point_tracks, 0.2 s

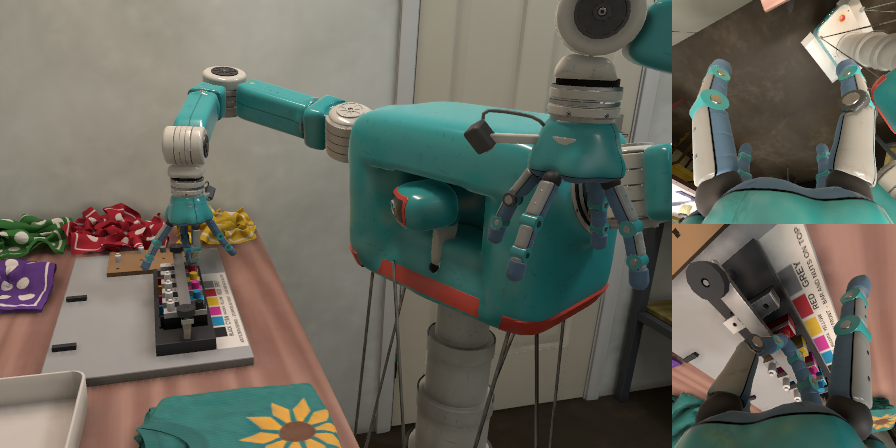R -270 66 1097, -3 95 30, 53 27 -80, 0, tips 0 -3 122, 82 0 119, 0 3 122, -83 0 118. L 213 27 558, -3 96 29, -64 -24 73, 126, tips 0 73 123, 73 0 123, 0 -73 123, -73 0 123. Base. Camera 488, 3 -95 -30
0: (187.1, 196.0, 1.061)
1: (188.2, 256.5, 1.105)
2: (191.7, 259.9, 1.089)
3: (0.000, -0.003, 0.122)
4: (0.082, 0.000, 0.119)
5: (0.000, 0.003, 0.122)
6: (-0.083, 0.000, 0.118)
10: (579.5, 124.8, 0.524)
11: (495.5, 232.2, 0.612)
12: (637.9, 275.7, 0.505)
13: (0.000, 0.073, 0.123)
14: (0.073, 0.000, 0.123)
15: (0.000, -0.073, 0.123)
16: (-0.073, 0.000, 0.123)
base: (0.000, 0.000, 0.000)

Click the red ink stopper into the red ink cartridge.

0: (186.7, 199.1, 1.064)
1: (188.4, 259.1, 1.109)
2: (191.8, 262.6, 1.093)
3: (0.000, 0.024, 0.097)
4: (0.084, 0.000, 0.117)
5: (0.000, -0.036, 0.080)
6: (-0.079, 0.000, 0.120)
10: (576.1, 124.0, 0.524)
11: (492.9, 231.6, 0.612)
12: (634.8, 274.8, 0.505)
